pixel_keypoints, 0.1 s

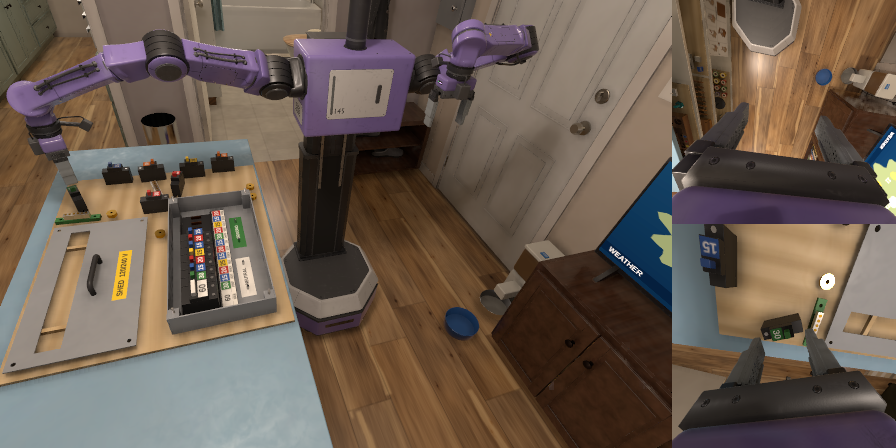R -739 -138 994, -8 75 66, 62 56 -56, 58. L 309 -296 1027, -9 75 66, 95 -13 29, 94. Base. Camera 1562, 9 -75 -66

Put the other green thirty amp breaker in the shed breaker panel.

R213368506227417504235437506 L621281500 B500500500
